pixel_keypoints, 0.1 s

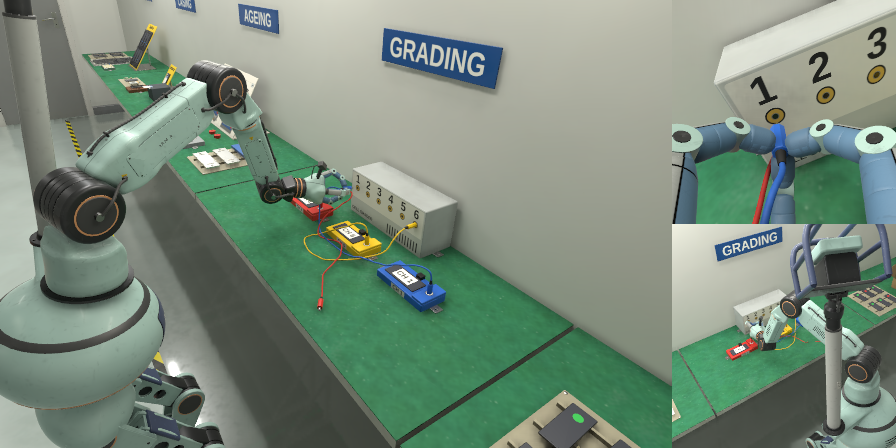R 34 -107 1347, 89 0 45, 11 97 -21, 8, tips 0 -16 132, 9 5 131, -9 4 131. Base. Camera 686, 2 -86 -50

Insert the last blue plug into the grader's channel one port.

R475448502509445501510454502t500506497i490495494m510495494 B500500500
